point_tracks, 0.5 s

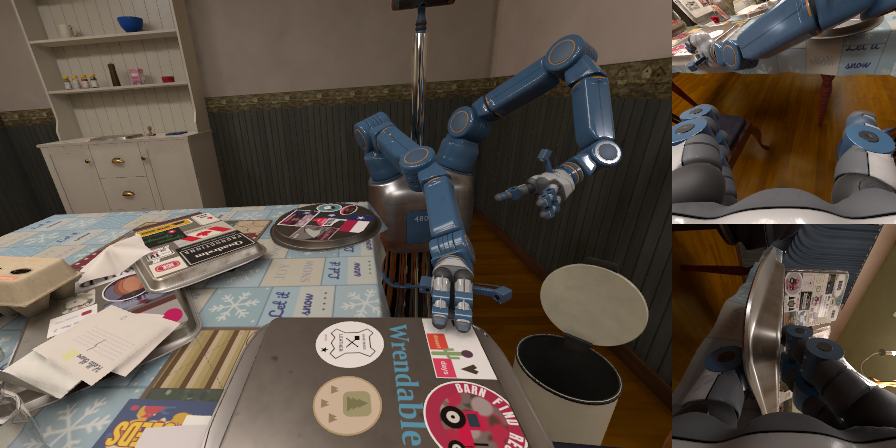R 162 137 448, -32 38 -87, -7 -92 -38, 0, tips 0 -15 114, 15 4 118, -15 4 118. L 455 -55 771, -87 49 -5, -20 -24 95, 115, tips 0 72 116, 15 -71 117, -15 -71 117. Camera 1092, -6 -92 -38
0: (450.5, 275.7, 0.552)
1: (449.3, 325.8, 0.452)
2: (450.2, 314.3, 0.444)
3: (0.000, -0.015, 0.114)
4: (0.015, 0.004, 0.118)
5: (-0.015, 0.004, 0.118)
10: (563.0, 176.4, 0.778)
11: (502.7, 195.8, 0.835)
12: (544.9, 205.7, 0.707)
13: (0.000, 0.072, 0.116)
14: (0.015, -0.071, 0.117)
15: (-0.015, -0.071, 0.117)

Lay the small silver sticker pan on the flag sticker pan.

0: (450.5, 256.8, 0.534)
1: (452.7, 304.9, 0.432)
2: (452.7, 292.4, 0.425)
3: (0.000, -0.001, 0.105)
4: (0.015, -0.005, 0.111)
5: (-0.015, -0.007, 0.110)
10: (563.0, 176.3, 0.778)
11: (502.7, 195.7, 0.835)
12: (544.9, 205.5, 0.707)
